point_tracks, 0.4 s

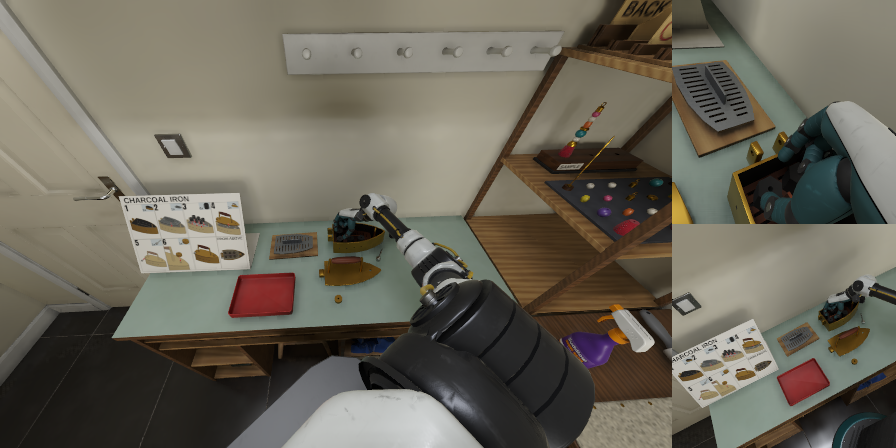R 19 34 901, -32 77 56, -68 -59 43, 19, tips 15 23 124, 16 71 125, 6 44 74, -10 41 66, -22 39 59. Base. Camera 761, 0 -70 -72
0: (350.2, 207.3, 0.834)
1: (343.1, 234.3, 0.892)
2: (336.3, 228.4, 0.909)
3: (0.015, 0.023, 0.124)
4: (0.016, 0.071, 0.125)
5: (0.006, 0.044, 0.074)
6: (-0.010, 0.041, 0.066)
7: (-0.022, 0.039, 0.059)
base: (0.000, 0.000, 0.000)

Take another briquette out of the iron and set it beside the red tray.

0: (350.0, 210.3, 0.846)
1: (343.0, 236.9, 0.905)
2: (336.3, 230.9, 0.922)
4: (0.015, 0.071, 0.125)
7: (-0.021, 0.038, 0.059)
